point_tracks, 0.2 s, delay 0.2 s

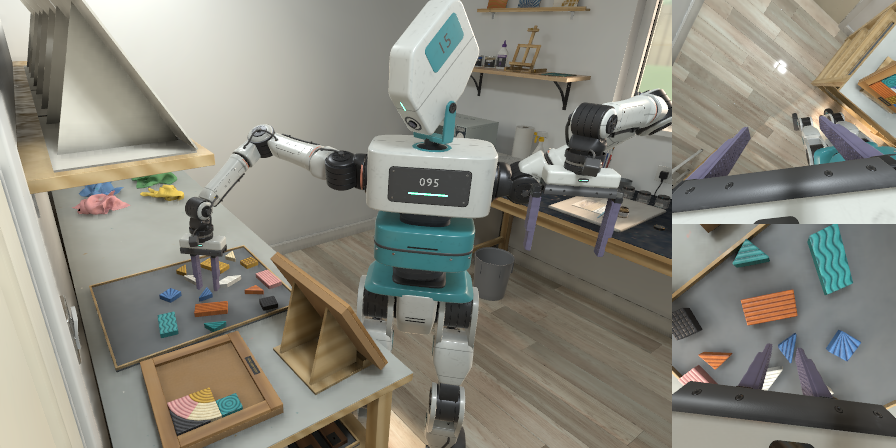R -401 192 1414, -2 91 41, -99 -7 12, 44. L 472 46 938, -1 91 41, -98 -9 17, 128. Base. Camera 804, 1 -91 -41
0: (203.0, 250.2, 1.365)
1: (216.8, 285.2, 1.410)
2: (197.2, 283.5, 1.417)
10: (575.1, 190.8, 0.889)
11: (524.6, 241.8, 0.951)
12: (600.7, 248.6, 0.925)
base: (0.000, 0.000, 0.000)

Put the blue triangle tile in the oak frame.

0: (201.8, 251.8, 1.365)
1: (215.9, 286.5, 1.410)
2: (196.4, 284.8, 1.418)
10: (575.2, 190.8, 0.889)
11: (524.6, 241.8, 0.951)
12: (600.8, 248.6, 0.925)
